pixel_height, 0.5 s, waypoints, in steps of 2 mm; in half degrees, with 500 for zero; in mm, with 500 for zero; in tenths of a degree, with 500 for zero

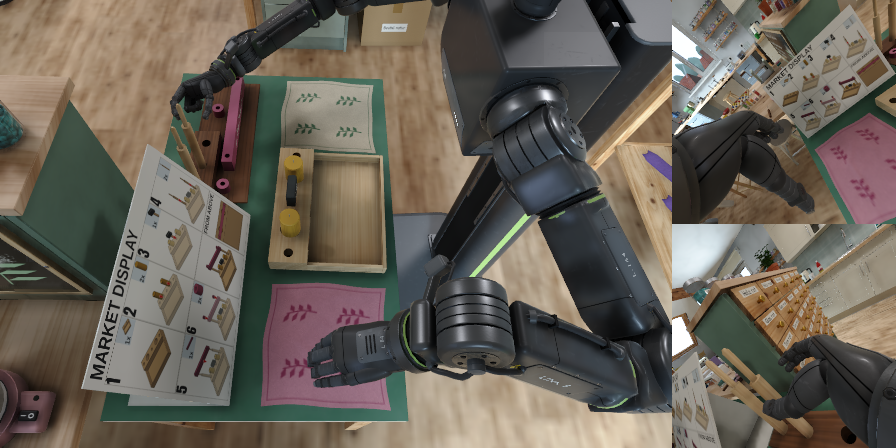R -294 720 658, -2 19 -98, -100 0 2, 48, tips 12 9 105, 20 69 105, 5 69 106, -9 34 55, -18 33 50. L 46 559 109, 0 100 0, 100 0 6, 81, tips 13 10 103, 18 -89 104, 3 -90 105, -11 -90 102, -24 -88 86. Base. Camera 1644, 4 88 47, 100 -4 0

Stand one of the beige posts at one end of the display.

R189114462499501500497t501502500i500497500m500497500r500500499l500500500 L353352543500500500500
